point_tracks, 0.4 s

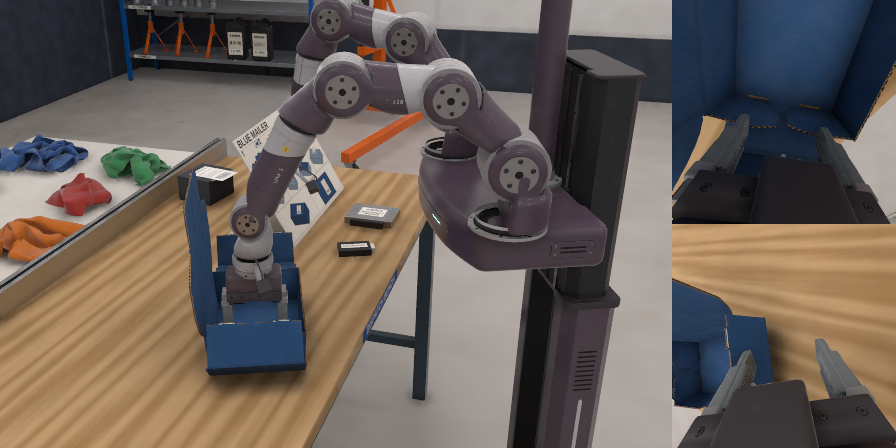R -189 -7 1699, -47 88 -2, -10 -3 99, 75. L -143 192 1361, 0 92 40, 100 -4 9, 83. Base. Camera 821, -1 -91 -41
0: (275.8, 172.6, 1.702)
1: (250.5, 220.4, 1.652)
2: (250.8, 219.1, 1.747)
10: (252.4, 270.1, 1.312)
11: (284.1, 328.1, 1.365)
12: (226.4, 331.1, 1.356)
base: (0.000, 0.000, 0.000)

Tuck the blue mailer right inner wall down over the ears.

0: (267.6, 191.2, 1.747)
1: (258.9, 236.6, 1.671)
2: (254.4, 244.8, 1.762)
10: (252.9, 274.5, 1.316)
11: (285.4, 331.8, 1.369)
12: (227.5, 335.4, 1.360)
